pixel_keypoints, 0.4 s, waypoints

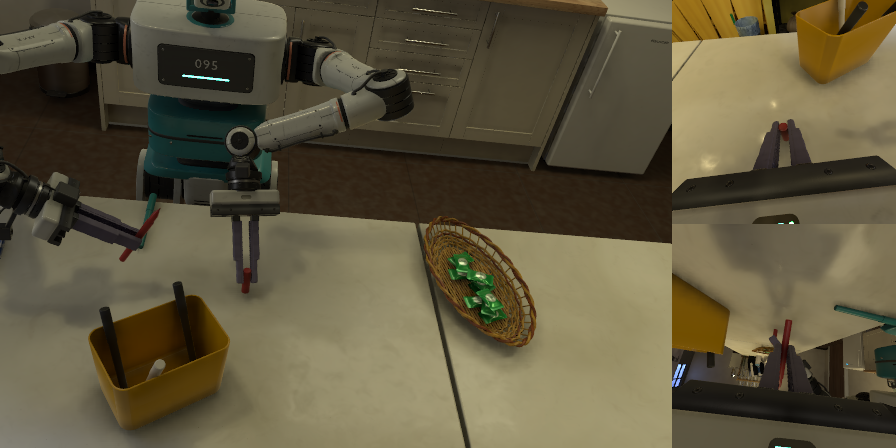R -368 27 1202, 77 39 51, -16 -65 74, 12. L -171 102 1267, 4 100 -6, -97 2 -26, 15. Camera 1855, 15 -76 -64

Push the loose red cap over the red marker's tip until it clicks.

R234482500297526503299514497 L394387433377482426387486426
